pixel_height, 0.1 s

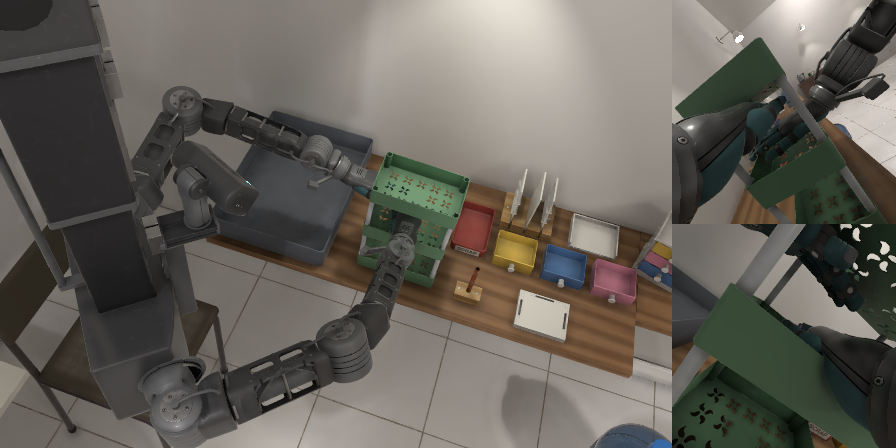R 274 1387 1072, 19 86 48, 26 -51 82, 30, tips 56 104 74, 27 145 95, 4 153 102, -18 144 98. L 198 1314 1082, 46 87 -16, -83 49 28, 28, tips 55 -104 74, 26 -141 101, 4 -154 102, -17 -145 97. Base. Camera 1500, 5 79 61, 100 -6 0

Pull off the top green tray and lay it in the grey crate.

R398235081500499499484t499500500i501483517m500498502r501496504 L377206188502500501501t500500500i501497496m500500500r500500500 B500500500
